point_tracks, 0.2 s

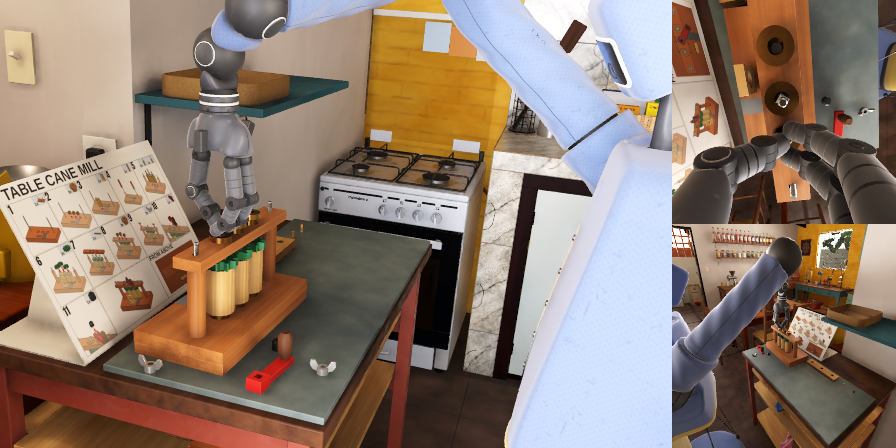R -186 -3 1100, -5 95 30, 86 20 -48, 0, tips 0 -5 174, 15 8 177, -15 6 177. Base. Camera 573, 6 -95 -32
0: (218.4, 147.0, 1.064)
1: (213.7, 219.7, 1.105)
2: (223.4, 222.1, 1.096)
3: (0.000, -0.005, 0.174)
4: (0.015, 0.008, 0.177)
5: (-0.015, 0.006, 0.177)
base: (0.000, 0.000, 0.000)

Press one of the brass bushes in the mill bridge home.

0: (218.2, 159.7, 1.070)
1: (214.3, 231.5, 1.111)
2: (223.9, 234.0, 1.102)
3: (0.000, 0.002, 0.172)
4: (0.015, 0.003, 0.175)
5: (-0.015, -0.001, 0.175)
